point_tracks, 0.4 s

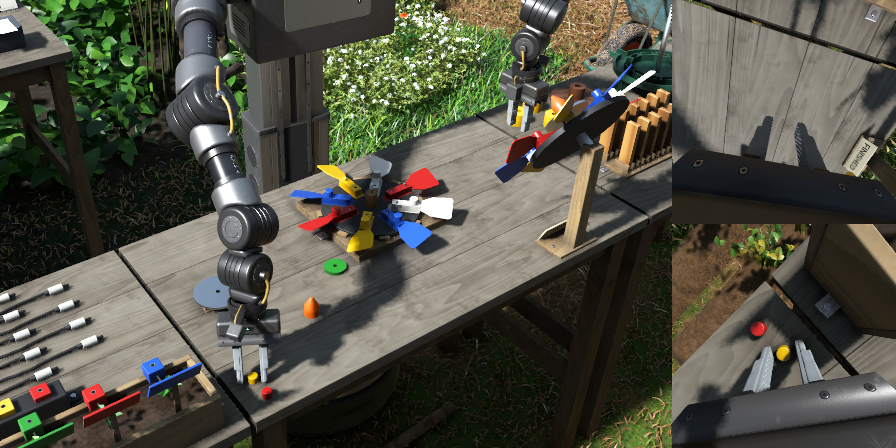R -152 273 1489, 2 93 36, -100 5 -8, 32. L 439 -243 1974, 0 81 59, 61 47 -64, 32. Base. Camera 1119, 0 -81 -59
0: (247.3, 314.6, 1.446)
1: (265.4, 372.6, 1.491)
2: (236.8, 374.5, 1.487)
10: (524.3, 76.6, 1.903)
11: (525.8, 126.4, 1.957)
12: (509.6, 118.0, 1.990)
base: (0.000, 0.000, 0.000)

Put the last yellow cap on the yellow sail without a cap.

0: (247.4, 314.7, 1.446)
1: (256.7, 373.3, 1.490)
2: (245.7, 374.0, 1.489)
